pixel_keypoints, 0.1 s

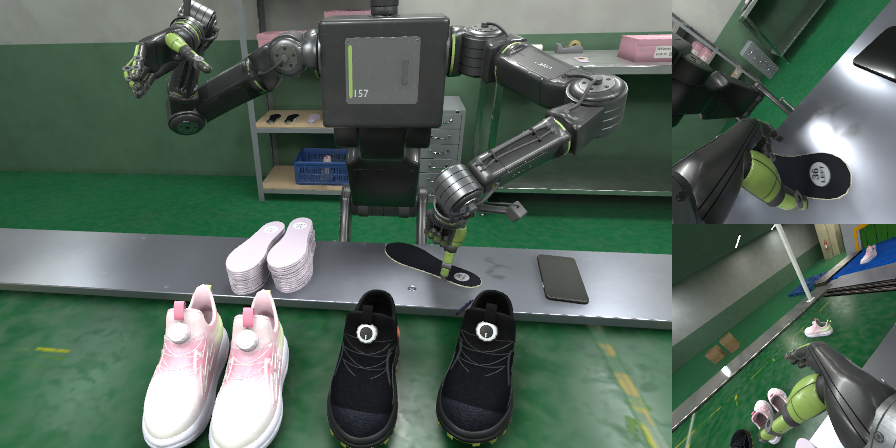R -280 -257 764, 47 71 -52, -87 29 -40, 96, tips 15 -12 123, 21 106 124, 4 106 125, -13 107 122, -28 104 102. L 223 69 912, -9 87 49, -28 45 -85, 60, tips 17 5 124, 15 -96 125, 6 -44 74, -10 -41 66, -21 -39 60. Camera 513, -3 -89 -46

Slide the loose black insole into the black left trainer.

R317222500369266500300282500 L617474492602567498607538490t499497501i500500500m500500500r500500500l500500500
